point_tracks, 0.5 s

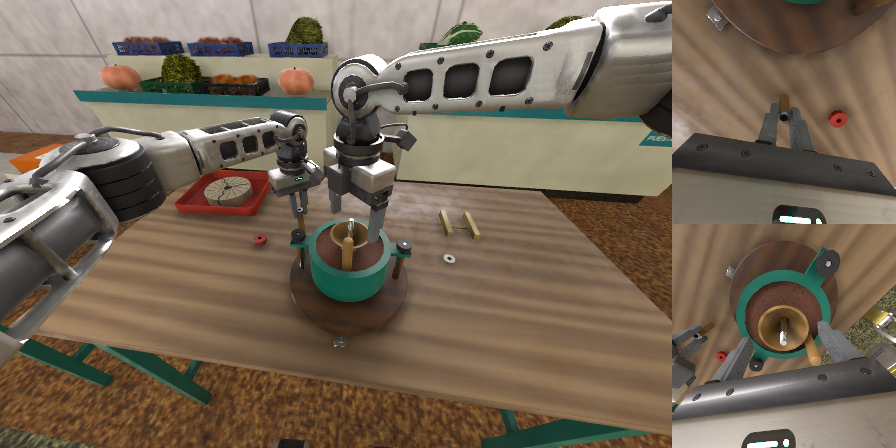R 31 -7 407, 0 75 66, 62 52 -59, 90. L -96 -35 591, 0 75 66, -85 35 -39, 16. Base. Head 3 41. Camera 439, 0 -75 -66
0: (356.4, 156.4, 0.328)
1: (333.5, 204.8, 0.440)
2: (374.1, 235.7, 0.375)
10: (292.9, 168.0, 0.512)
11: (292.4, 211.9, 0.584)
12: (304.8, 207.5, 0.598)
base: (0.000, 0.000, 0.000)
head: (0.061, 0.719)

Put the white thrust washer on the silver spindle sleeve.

0: (404.0, 161.1, 0.350)
1: (378.3, 210.4, 0.451)
2: (405.5, 229.7, 0.408)
10: (296.2, 157.9, 0.477)
11: (298.7, 205.3, 0.551)
12: (305.2, 201.9, 0.561)
